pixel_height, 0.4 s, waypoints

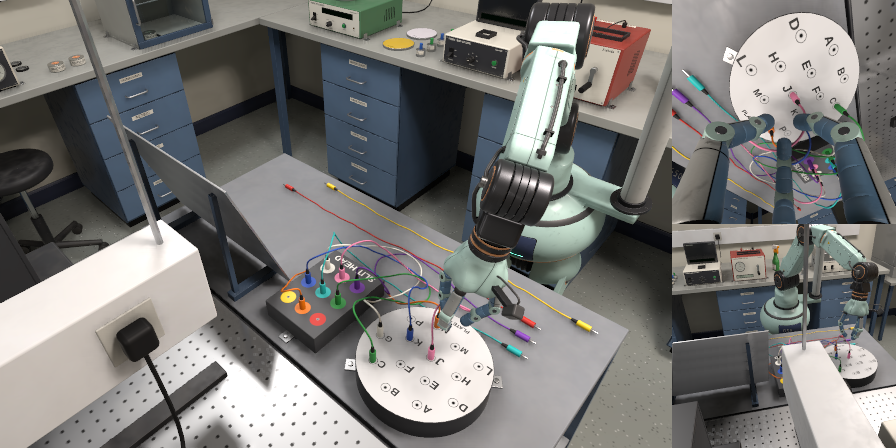R 166 628 529, -21 98 1, -96 -21 18, 25, tips 0 -21 147, 18 10 146, -17 10 147. Base. Camera 766, -3 63 78, 100 4 0

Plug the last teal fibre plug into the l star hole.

R485304134495552491501t500500500i500500500m500500500 B500500500
